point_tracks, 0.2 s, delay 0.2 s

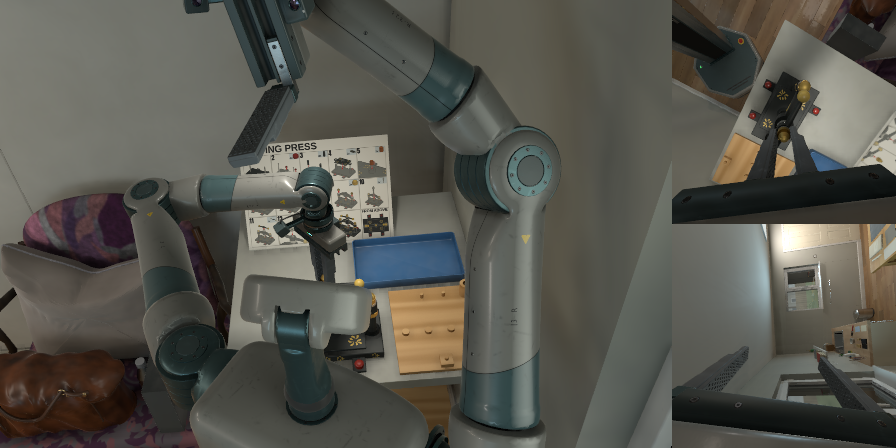R -90 -111 464, -16 60 -79, 29 79 54, 128. L -24 124 1444, 8 75 66, -63 -47 61, 23. Base. Camera 2119, -7 -75 -66
0: (254.0, 14.7, 0.559)
1: (167.7, -32.0, 0.424)
2: (248.2, 156.3, 0.504)
10: (319.3, 238.6, 1.366)
11: (318.3, 272.6, 1.458)
12: (330.2, 282.6, 1.431)
base: (0.000, 0.000, 0.000)

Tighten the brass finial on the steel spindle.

0: (253.7, 14.6, 0.559)
1: (167.4, -32.0, 0.424)
2: (247.8, 156.2, 0.504)
10: (319.7, 238.5, 1.366)
11: (325.3, 274.2, 1.452)
12: (323.5, 280.7, 1.437)
